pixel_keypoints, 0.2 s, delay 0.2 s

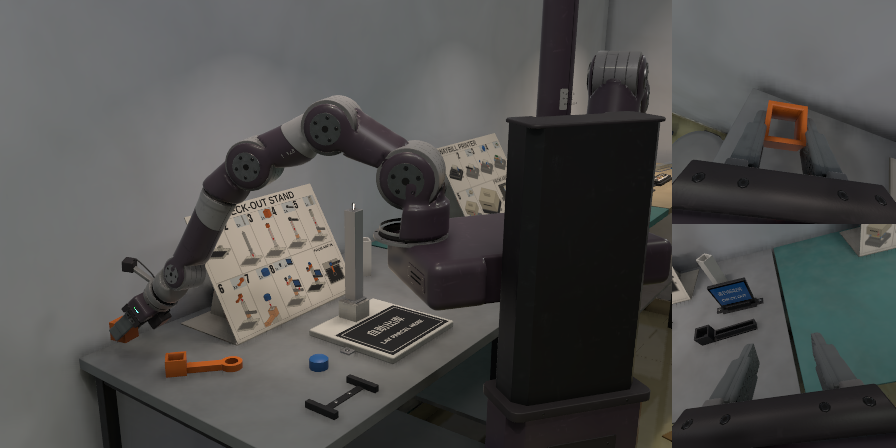R 544 -16 1835, -60 41 69, 67 -21 71, 62. L -441 218 1506, -66 55 50, 45 -24 86, 40. Base. Camera 676, -1 -96 -27

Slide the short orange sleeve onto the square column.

R749459500703494500718485500 L347578483334612492314623503 B500500500
